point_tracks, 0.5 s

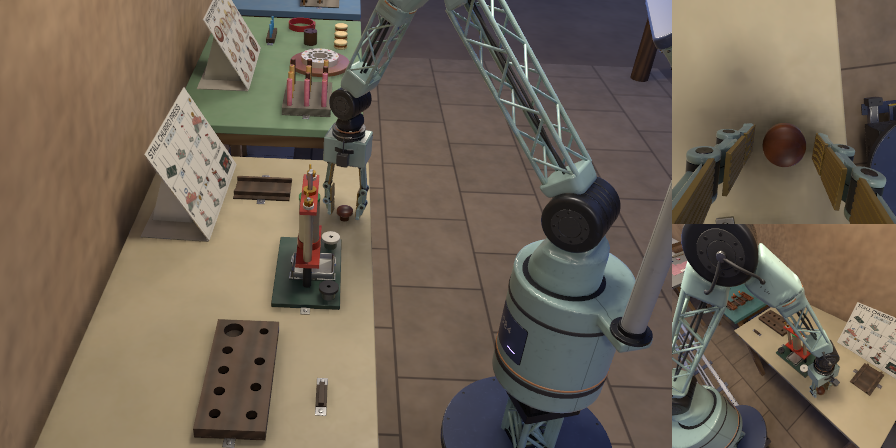R 26 -47 2074, -4 82 57, 96 19 -21, 70. Base. Camera 1185, 4 -82 -57
0: (345.7, 171.0, 2.006)
1: (329.0, 203.8, 2.084)
2: (358.8, 209.5, 2.065)
base: (0.000, 0.000, 0.000)

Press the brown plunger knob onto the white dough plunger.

0: (345.8, 171.0, 2.005)
1: (337.8, 205.5, 2.078)
2: (350.0, 207.8, 2.070)
